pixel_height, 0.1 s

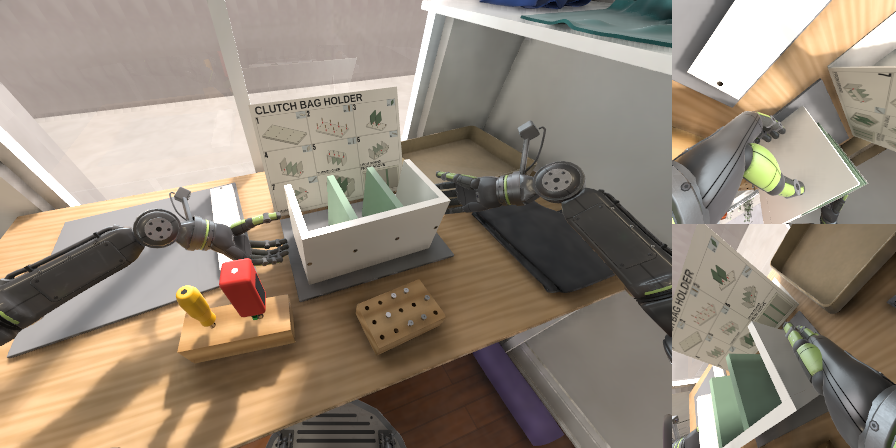R 211 372 431, -97 26 -3, 14 61 78, 29, tips 56 104 74, 27 144 97, 4 153 102, -18 145 97, -40 123 85. L -129 422 368, 95 -2 32, 0 -100 -3, 80, tips 15 0 125, 21 -95 126, 4 -94 125, -12 -95 121, -28 -96 107. Base. Head 0 47. Camera 524, 0 73 68, 100 0 0

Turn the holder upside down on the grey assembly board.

R427202137527500510499t500500500i500500500m500500500r500499500 L278230103528500510501t500500500i500500500m500499500r500500500l500500500 B500500500 E499500
